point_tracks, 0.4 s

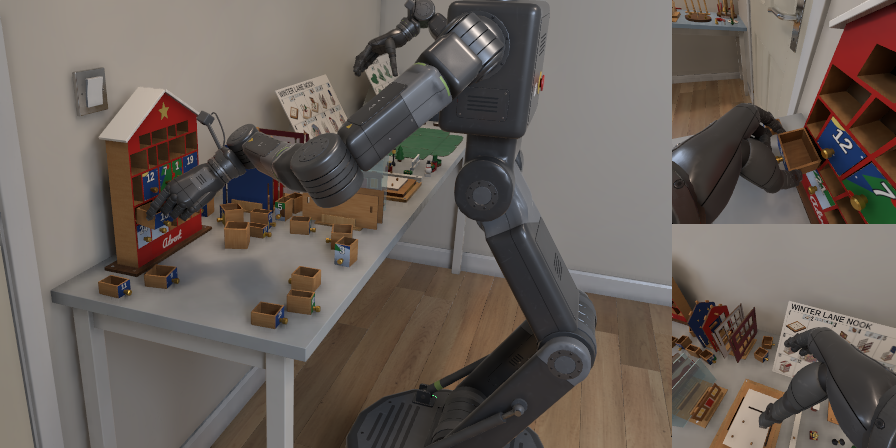R 116 -446 1893, -20 97 -14, -94 -15 32, 96, tips 15 -12 123, 21 106 124, 4 106 125, -13 107 122, -28 104 102. L -355 -28 1326, -65 55 52, 42 -32 85, 36, tips 15 -12 124, 16 -80 125, 6 -45 63, -10 -43 56, -22 -42 51. Base. Camera 587, 3 -93 -35
0: (382.5, 31.9, 1.909)
1: (394.0, 71.6, 1.874)
2: (356.0, 68.8, 1.911)
3: (0.015, -0.012, 0.123)
4: (0.021, 0.106, 0.124)
5: (0.004, 0.106, 0.125)
6: (-0.013, 0.107, 0.122)
7: (-0.028, 0.104, 0.102)
10: (192.7, 174.8, 1.263)
11: (170.2, 205.5, 1.350)
12: (152.4, 213.7, 1.302)
13: (0.015, -0.012, 0.124)
14: (0.016, -0.080, 0.125)
15: (0.006, -0.045, 0.063)
16: (-0.010, -0.043, 0.056)
17: (-0.022, -0.042, 0.051)
base: (0.000, 0.000, 0.000)

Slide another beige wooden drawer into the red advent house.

0: (382.6, 32.0, 1.909)
1: (393.9, 71.7, 1.875)
2: (356.0, 68.7, 1.911)
10: (179.9, 164.4, 1.277)
11: (158.8, 202.7, 1.352)
12: (146.9, 208.8, 1.316)
13: (0.018, -0.039, 0.119)
14: (0.018, -0.053, 0.119)
15: (0.006, -0.045, 0.062)
16: (-0.011, -0.043, 0.055)
17: (-0.021, -0.041, 0.051)
